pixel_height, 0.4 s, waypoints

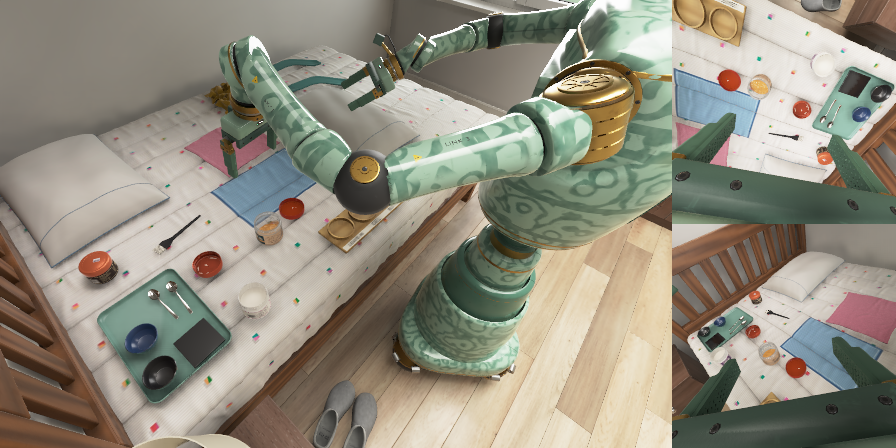R 48 475 883, -86 50 -13, -14 0 99, 110. L -171 458 576, -14 99 10, -57 0 -82, 110. Base. Camera 923, 2 76 65, 100 -2 0

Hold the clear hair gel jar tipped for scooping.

R348094448 L252156466 B510511490
